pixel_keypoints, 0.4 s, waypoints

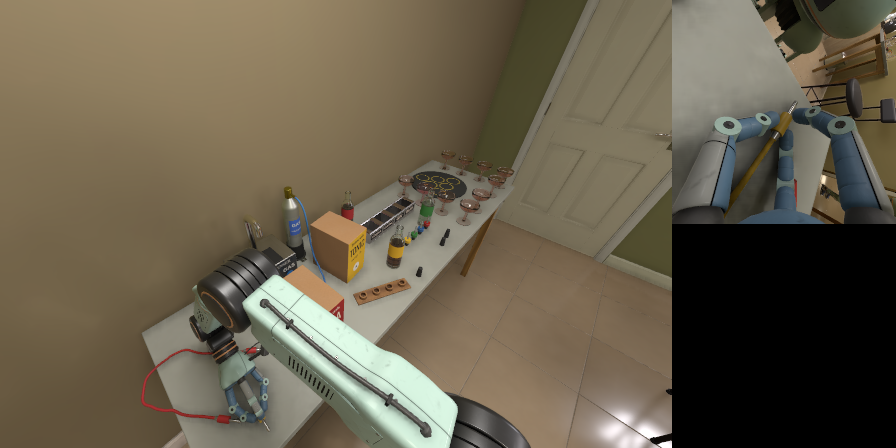R -191 462 635, 55 82 -14, -46 16 -87, 19, tips 0 -14 145, 17 10 147, -14 11 146. Base. Head -38 38. Camera 772, 0 -79 -62

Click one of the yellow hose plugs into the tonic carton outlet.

R399715505427772500417788511t500495501i493496500m497499500 B500500500
